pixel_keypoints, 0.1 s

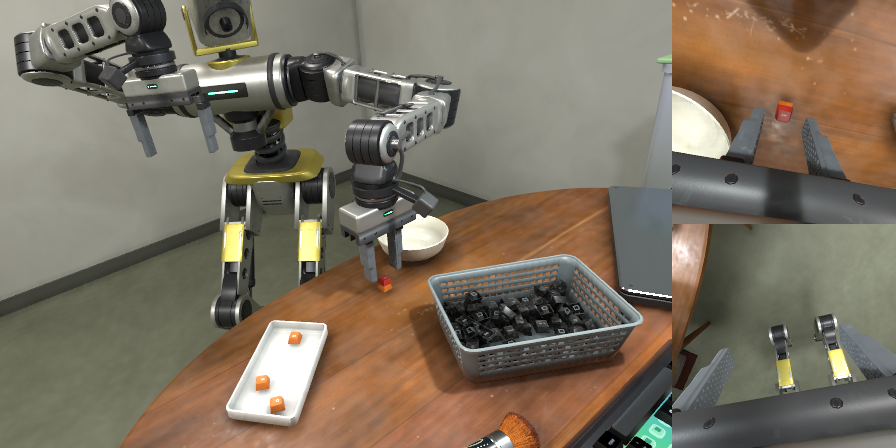R -269 -134 726, 13 87 47, -98 3 22, 110. L 76 69 677, 13 88 47, -82 36 -45, 40. Camera 432, -13 -87 -47

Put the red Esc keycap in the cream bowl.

L541476511532585510561562510
